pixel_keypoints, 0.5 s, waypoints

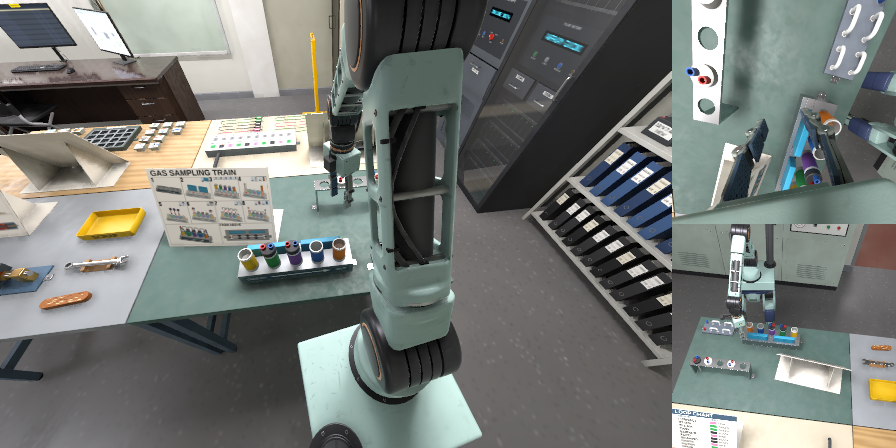R 15 -91 738, 0 62 78, 59 63 -50, 60. Base. Head -16 52. Camera 754, 0 -62 -79

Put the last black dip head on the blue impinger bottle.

R548372624536409606550425613 B500500500 E500500
